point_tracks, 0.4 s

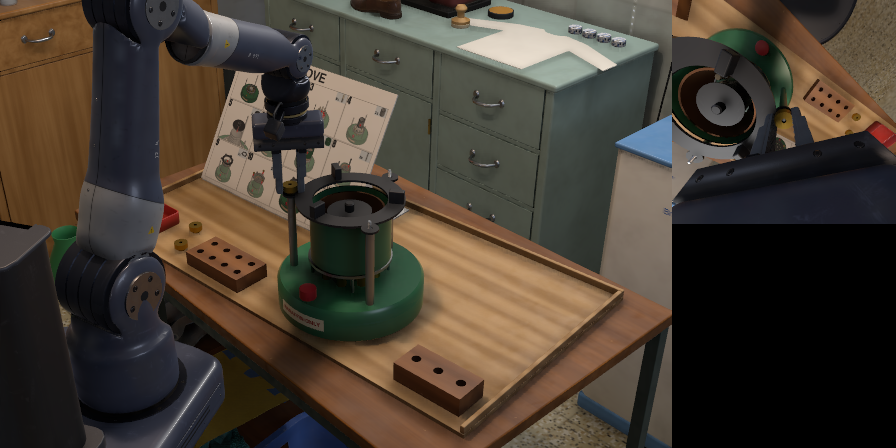R -75 -65 1528, 1 86 51, -99 7 -9, 24. Base. Camera 946, -2 -86 -51
0: (286.3, 116.0, 1.467)
1: (302.4, 182.5, 1.530)
2: (275.7, 184.2, 1.526)
base: (0.000, 0.000, 0.000)

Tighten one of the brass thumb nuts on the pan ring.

0: (286.7, 115.8, 1.466)
1: (307.1, 184.2, 1.524)
2: (271.8, 182.1, 1.531)
